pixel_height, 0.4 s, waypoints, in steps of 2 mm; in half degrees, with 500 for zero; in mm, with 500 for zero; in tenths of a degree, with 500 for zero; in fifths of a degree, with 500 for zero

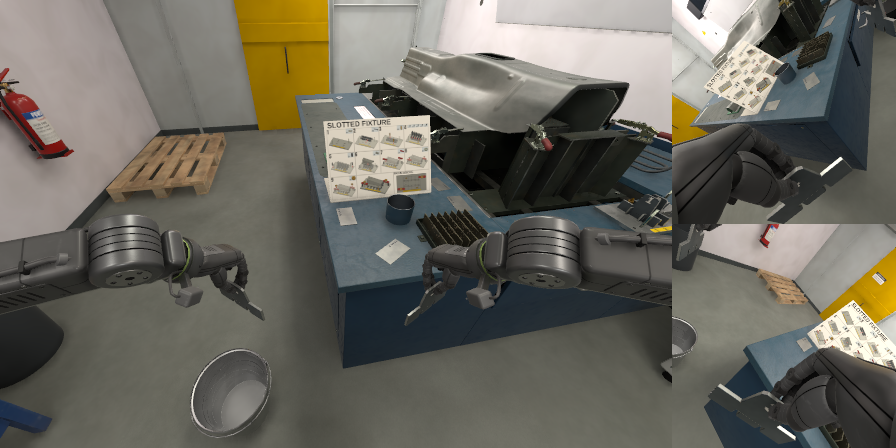R 183 395 286, 0 100 1, -50 -1 86, 0, tips 13 33 105, 21 44 106, 5 46 105, -8 36 47, -18 35 43. L -188 394 286, 0 100 0, -50 0 -87, 0, tips 12 -33 105, 20 -46 106, 5 -46 105, -8 -36 47, -18 -35 43. Base. Head 0 40. Camera 1332, 0 65 76, 100 0 0

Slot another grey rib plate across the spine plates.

R433286469500500500501t504520492i496489495m500492495r500500500l500500500 L234285469t502483494i499507497m500509495r500500500l500500500 B519391509 E501500
